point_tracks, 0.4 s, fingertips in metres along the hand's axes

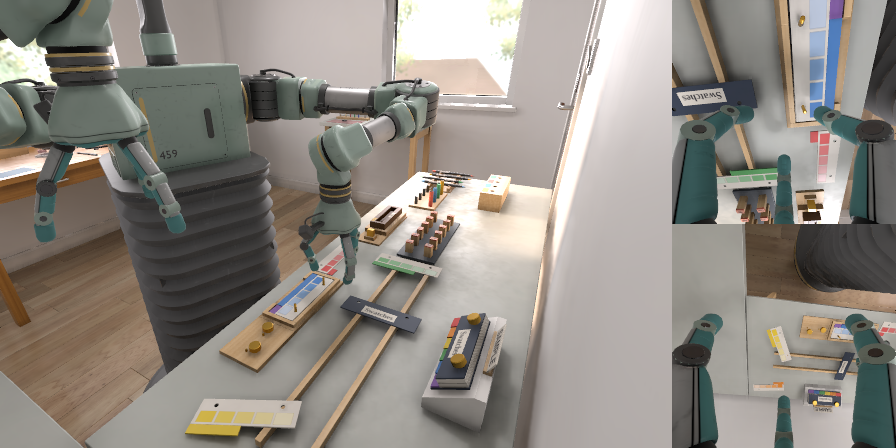R -260 -15 447, 3 90 43, 81 -27 52, 142, tips 0 -82 147, 71 41 147, -71 41 147. L 3 86 741, 2 90 43, -99 -3 11, 77, tips 0 46 146, 40 -23 146, -40 -23 146. Base. Camera 460, -3 -90 -43
0: (95.3, 110.6, 0.396)
1: (45.3, 229.1, 0.405)
2: (191.9, 195.7, 0.490)
3 thumb: (0.000, -0.082, 0.147)
4 index: (0.071, 0.041, 0.147)
5 middle: (-0.071, 0.041, 0.147)
10: (335.0, 211.4, 0.690)
11: (313.2, 263.9, 0.747)
12: (360.0, 265.9, 0.736)
13 thumb: (0.000, 0.046, 0.146)
14 index: (0.040, -0.023, 0.146)
15 middle: (-0.040, -0.023, 0.146)
base: (0.000, 0.000, 0.000)

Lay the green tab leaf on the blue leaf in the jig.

0: (96.2, 110.5, 0.396)
1: (46.1, 228.8, 0.406)
2: (192.4, 195.6, 0.490)
10: (385.2, 199.9, 0.739)
11: (366.2, 257.8, 0.765)
12: (399.5, 244.6, 0.814)
14 index: (0.041, -0.024, 0.147)
15 middle: (-0.041, -0.024, 0.147)
